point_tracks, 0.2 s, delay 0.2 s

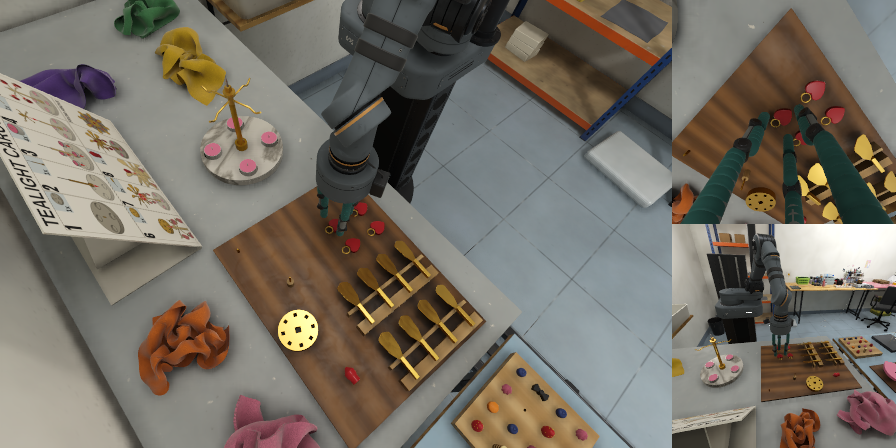R 4 -14 741, -8 45 89, 78 -53 34, 46. Base. Camera 700, 8 -45 -89
0: (342.5, 184.3, 0.635)
1: (324.5, 224.6, 0.730)
2: (349.2, 207.9, 0.753)
base: (0.000, 0.000, 0.000)

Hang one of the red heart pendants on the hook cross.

0: (341.2, 190.5, 0.652)
1: (323.6, 228.7, 0.748)
2: (348.2, 212.9, 0.770)
